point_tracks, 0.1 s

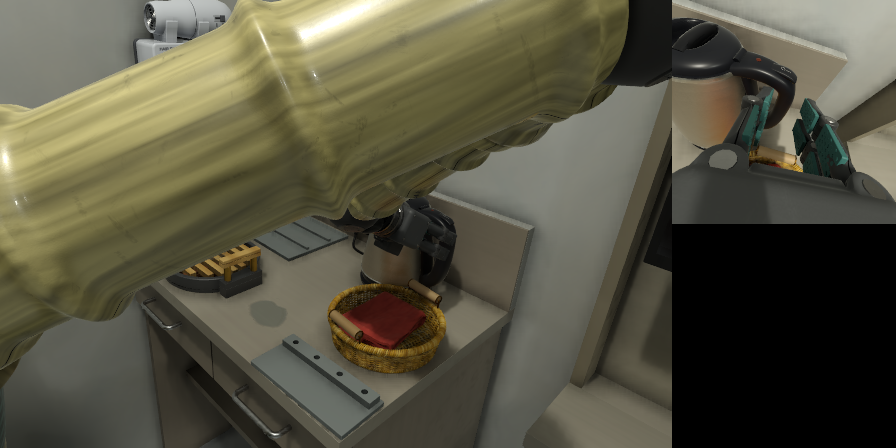R 171 28 850, 63 26 73, 65 34 -68, 38. Base. Camera 528, 5 -91 -42
0: (395.1, 220.7, 0.763)
1: (419.3, 232.7, 0.870)
2: (445.0, 244.8, 0.830)
base: (0.000, 0.000, 0.000)

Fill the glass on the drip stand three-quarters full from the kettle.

0: (401.0, 223.8, 0.775)
1: (423.7, 234.6, 0.883)
2: (449.5, 246.5, 0.844)
